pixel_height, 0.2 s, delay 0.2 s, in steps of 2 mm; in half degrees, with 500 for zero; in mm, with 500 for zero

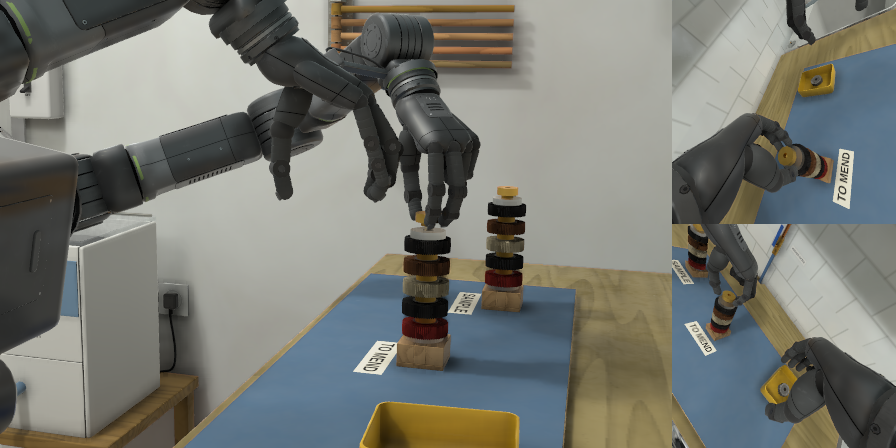R -5 113 827, 0 100 0, 99 0 14, 67, tips 15 5 124, 21 87 125, 4 88 125, -12 88 122, -27 90 109. L 108 171 1028, 0 100 0, -45 0 89, 30, tips 16 -24 124, 25 -69 126, 6 -69 125, -10 -43 56, -22 -41 51. Camera 1233, 0 18 98, 100 -1 0

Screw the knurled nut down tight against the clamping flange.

R329184560500500500499t500500500i500501500m500500500r500500500l500500500 L426211531500401500505t499502500i499498500m500497500r500502506l501502507
